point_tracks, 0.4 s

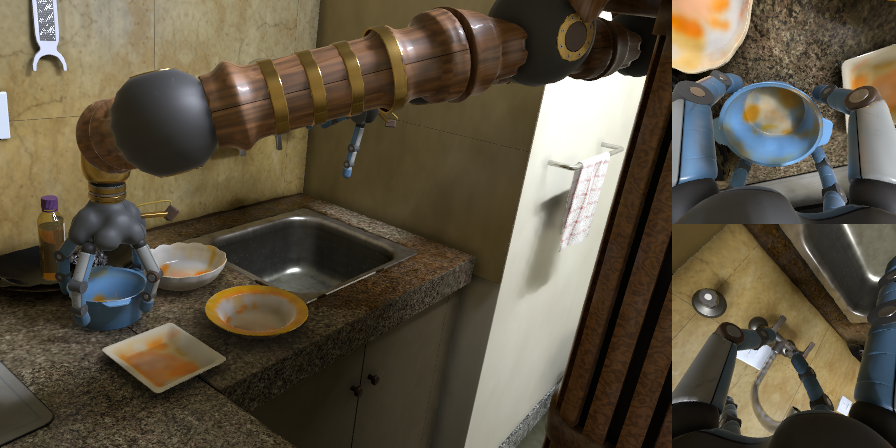R -43 -252 1485, -73 36 58, -56 16 -81, 40, tips 0 -30 179, 146 0 157, 0 29 179, -143 0 160. L -403 125 1062, -10 93 35, 97 17 -18, 133, tips 0 67 182, 87 0 180, 0 -85 180, -80 0 182. Camera 580, 10 -93 -35
0: (353.8, 99.1, 1.415)
1: (324.7, 122.1, 1.509)
2: (310.8, 122.6, 1.461)
3: (0.000, -0.030, 0.179)
4: (0.146, 0.000, 0.157)
5: (0.000, 0.029, 0.179)
6: (-0.143, 0.000, 0.160)
10: (107.8, 230.6, 1.021)
11: (148.8, 301.2, 1.048)
12: (71.8, 284.7, 1.076)
13: (0.000, 0.067, 0.182)
14: (0.087, 0.000, 0.180)
15: (0.000, -0.085, 0.180)
16: (-0.080, 0.000, 0.182)

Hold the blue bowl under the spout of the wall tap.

0: (353.9, 99.1, 1.415)
1: (324.8, 122.0, 1.509)
2: (310.8, 122.6, 1.460)
6: (-0.147, 0.000, 0.156)
10: (107.7, 230.6, 1.021)
11: (140.8, 299.5, 1.051)
12: (79.4, 286.4, 1.073)
13: (0.000, 0.050, 0.179)
14: (0.081, 0.000, 0.179)
15: (0.000, -0.080, 0.179)
16: (-0.062, 0.000, 0.181)
